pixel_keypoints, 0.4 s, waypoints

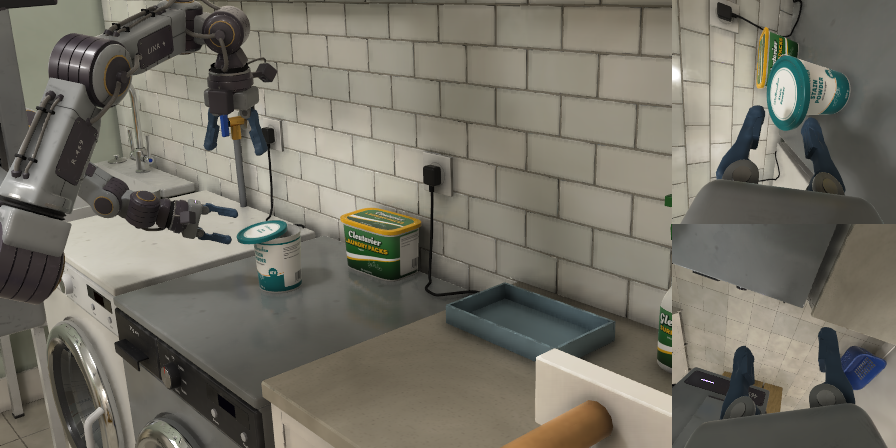R -157 -124 1319, 3 92 40, 94 12 -33, 72. L -227 4 1769, 93 19 30, -26 94 22, 42. Base. Camera 678, -6 -95 -30

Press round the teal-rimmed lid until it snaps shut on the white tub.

R393267500 L350479502403517502410476502 B500500500
